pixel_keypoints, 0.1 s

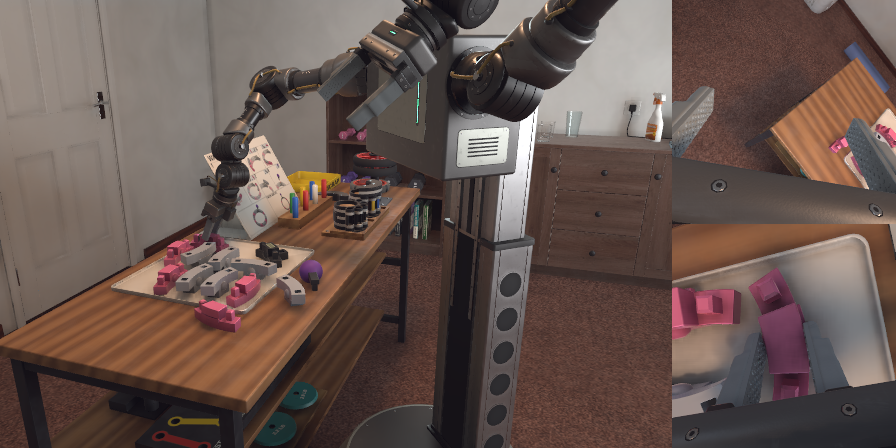R -378 29 1659, -41 81 43, 36 -29 89, 33. L 8 -159 727, -74 67 10, -33 -48 81, 110. Base. Camera 597, 0 -95 -31

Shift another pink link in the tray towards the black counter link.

R387453496372504505375501487 L573224500 B500500500
